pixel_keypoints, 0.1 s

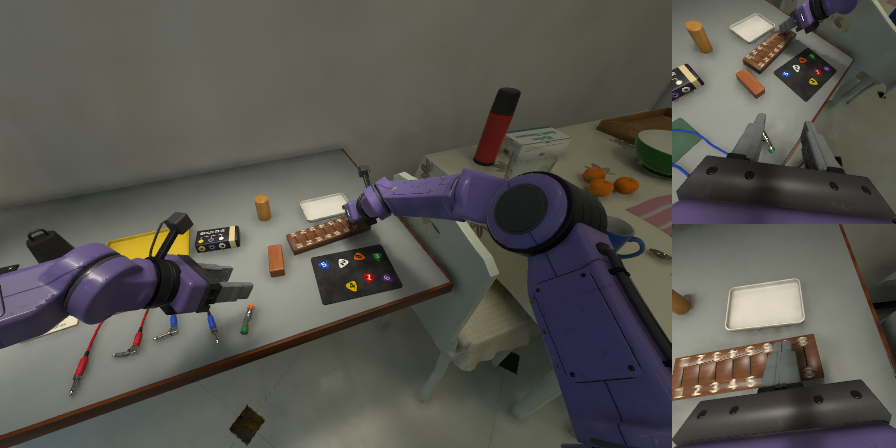R 43 -26 840, -29 14 95, 91 -28 31, 0. L -182 104 528, 48 17 86, 77 39 -51, 50. Camera 590, 0 -75 -66

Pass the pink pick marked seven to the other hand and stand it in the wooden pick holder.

R530474500510488498519484501 L333585501
